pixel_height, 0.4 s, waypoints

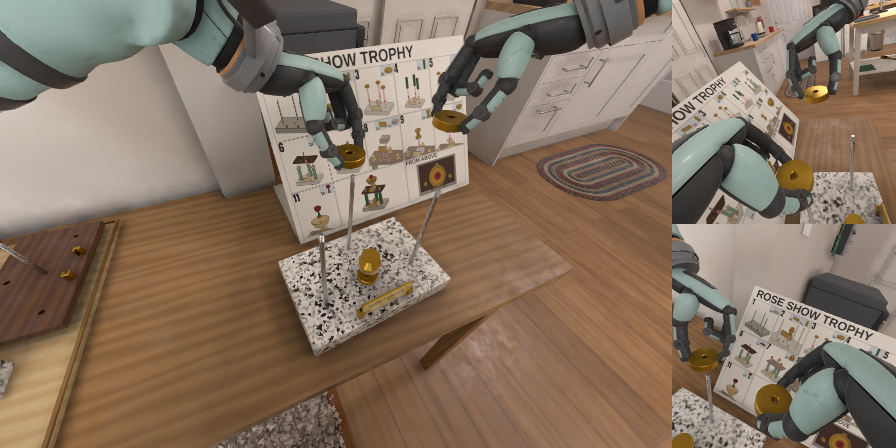R 132 122 283, -44 87 -22, -45 0 89, 21, tips 13 15 105, 13 59 106, 5 38 55. L 14 151 256, 42 87 -27, -55 1 -84, 20, tips 13 -15 104, 13 -58 105, 6 -38 53. Base. Head 0 21. Camera 372, 0 74 68, 100 0 0

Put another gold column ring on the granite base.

R450113249500500500485t500507499i501493499m500500500 L351159207500500499485t501493499i500506499m500500501 B500500500
